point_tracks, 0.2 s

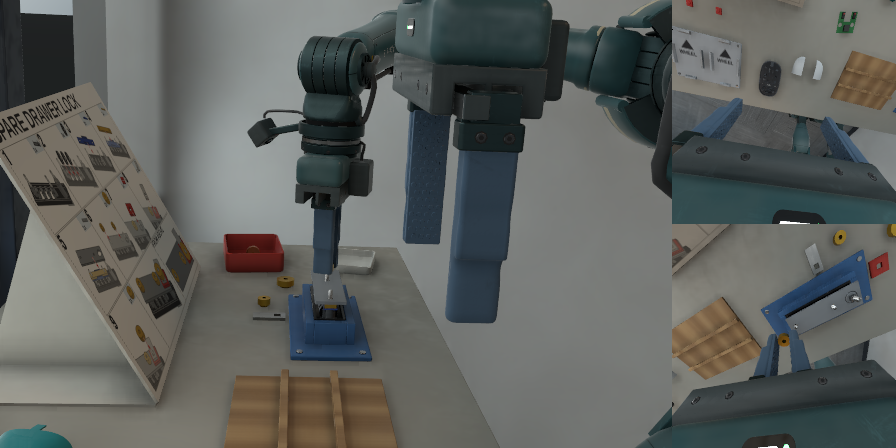R -11 39 866, -5 97 25, 21 -23 95, 16. L 53 14 387, -5 97 25, -7 -25 97, 110. Base. Camera 360, 5 -97 -25
0: (329.8, 150.6, 0.837)
1: (321.2, 262.9, 0.849)
2: (328.5, 254.0, 0.884)
10: (464.7, -1.6, 0.357)
11: (420.3, 218.7, 0.450)
12: (474.2, 296.3, 0.324)
base: (0.000, 0.000, 0.000)

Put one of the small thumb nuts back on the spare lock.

0: (334.5, 149.9, 0.849)
1: (328.6, 260.0, 0.864)
2: (330.7, 252.4, 0.894)
10: (464.5, -1.5, 0.357)
11: (420.1, 218.8, 0.450)
12: (474.1, 296.4, 0.324)
